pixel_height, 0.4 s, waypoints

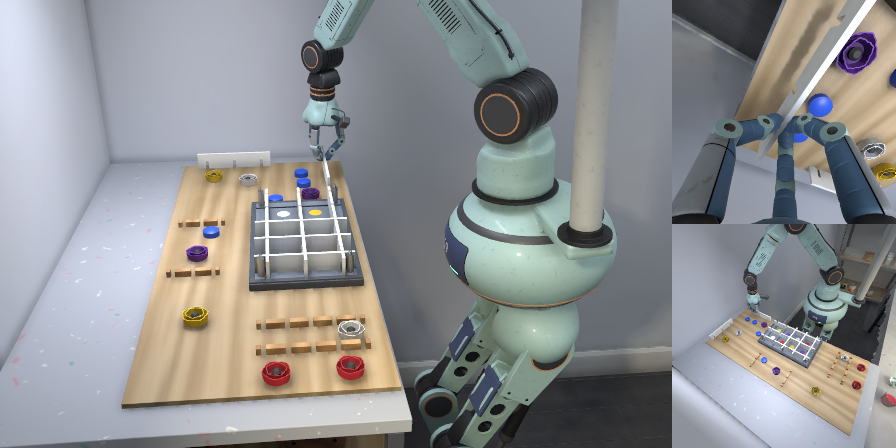R -32 607 1576, -1 100 5, -100 0 -10, 0, tips 0 -10 145, 5 5 144, -5 5 144. Base. Camera 685, 0 45 89, 100 0 0

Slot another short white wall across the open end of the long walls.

R321141122500521500554t500537468i462475450m538475449 B500500500
